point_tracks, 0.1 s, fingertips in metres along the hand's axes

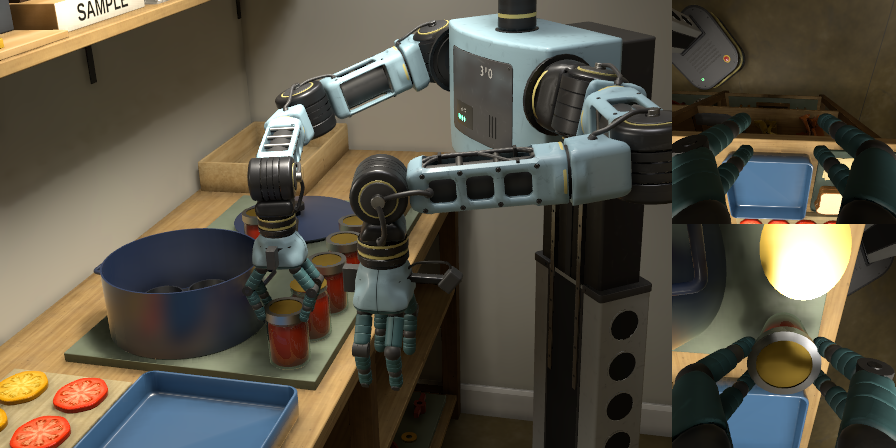R -81 135 1473, 7 93 36, 98 1 -21, 52, tips 20 -33 130, 19 35 131, -19 35 131, -19 -35 131. L 64 165 1115, 6 93 37, -26 37 -89, 64, tips 19 40 131, 19 -40 131, -19 -40 131, -19 40 131. Base. Camera 777, -6 -93 -37
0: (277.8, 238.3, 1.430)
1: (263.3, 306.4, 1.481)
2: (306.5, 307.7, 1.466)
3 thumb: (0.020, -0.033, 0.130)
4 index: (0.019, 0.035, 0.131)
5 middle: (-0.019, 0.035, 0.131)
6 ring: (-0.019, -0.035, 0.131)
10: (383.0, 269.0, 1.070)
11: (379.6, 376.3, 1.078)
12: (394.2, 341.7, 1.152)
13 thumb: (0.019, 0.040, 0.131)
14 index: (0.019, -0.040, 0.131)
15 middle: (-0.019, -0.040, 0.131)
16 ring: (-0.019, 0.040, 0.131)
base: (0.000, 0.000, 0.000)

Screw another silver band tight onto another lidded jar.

0: (278.2, 245.0, 1.434)
1: (274.2, 308.1, 1.498)
2: (295.9, 318.9, 1.457)
3 thumb: (0.018, 0.000, 0.117)
4 index: (0.019, -0.016, 0.106)
5 middle: (-0.019, -0.016, 0.106)
6 ring: (-0.019, 0.016, 0.106)
10: (381.9, 269.7, 1.070)
11: (378.6, 377.0, 1.077)
12: (393.4, 342.3, 1.151)
13 thumb: (0.018, 0.040, 0.131)
15 middle: (-0.019, -0.041, 0.131)
